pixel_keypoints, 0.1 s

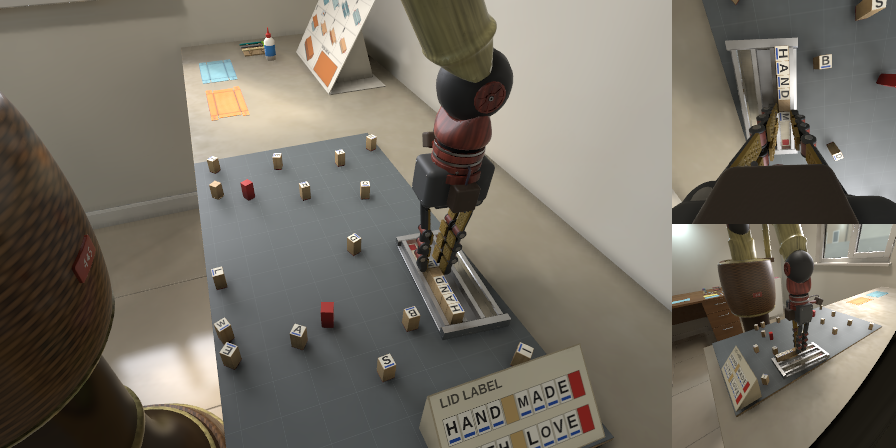R 153 53 641, -1 76 65, -98 13 -17, 20. Camera 522, -2 -76 -65

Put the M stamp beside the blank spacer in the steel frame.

R610457500609546501582552499
